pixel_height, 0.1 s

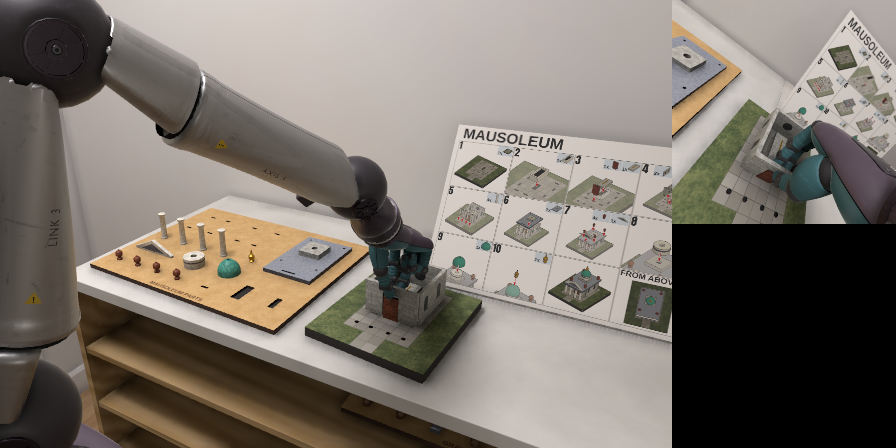R 89 412 707, 5 100 3, 59 -5 80, 1, tips 15 38 124, 24 53 126, 7 54 125, -10 43 56, -22 41 51. Base. Camera 486, 0 40 92, 100 0 0

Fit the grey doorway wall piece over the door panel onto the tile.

R392290069500500500499t503516494i498490496m498492496r500500500l501499501 B500500500
